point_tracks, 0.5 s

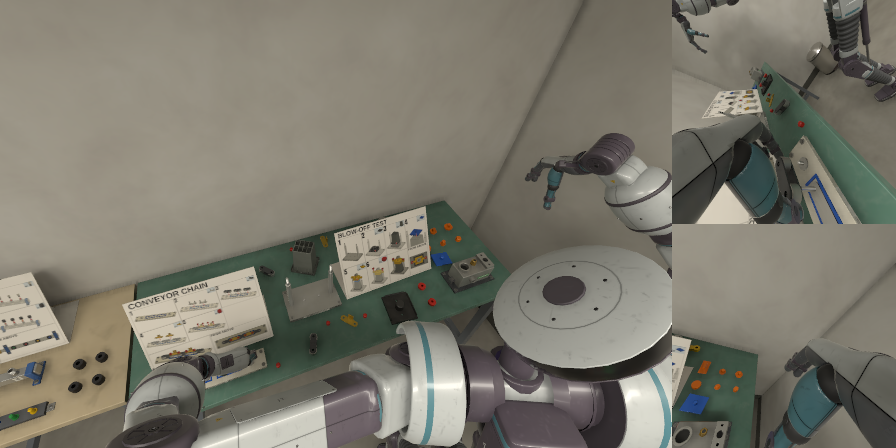R 689 -115 1038, -1 68 73, 6 -73 68, 119, tips 21 -14 152, 30 130 154, 6 130 155. L -335 460 1052, -17 29 94, -94 25 -25, 50, tips 22 -9 153, 21 -103 155, 8 -56 78. Base. Camera 2012, 1 -68 -73
0: (557.5, 159.7, 0.951)
1: (546.7, 203.2, 0.991)
2: (530.6, 176.4, 1.086)
3: (0.021, -0.014, 0.152)
4: (0.030, 0.130, 0.154)
5: (0.006, 0.130, 0.155)
10: (232.6, 362.0, 0.939)
11: (227.2, 360.7, 1.043)
12: (247.8, 353.4, 1.061)
13: (0.022, -0.009, 0.153)
14: (0.021, -0.103, 0.155)
15: (0.008, -0.056, 0.078)
base: (0.000, 0.000, 0.000)

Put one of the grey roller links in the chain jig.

0: (557.6, 159.7, 0.950)
1: (546.8, 203.3, 0.990)
2: (530.7, 176.4, 1.085)
10: (235.0, 363.8, 0.937)
11: (231.7, 360.5, 1.045)
12: (247.8, 355.0, 1.058)
13: (0.022, -0.028, 0.152)
14: (0.023, -0.084, 0.153)
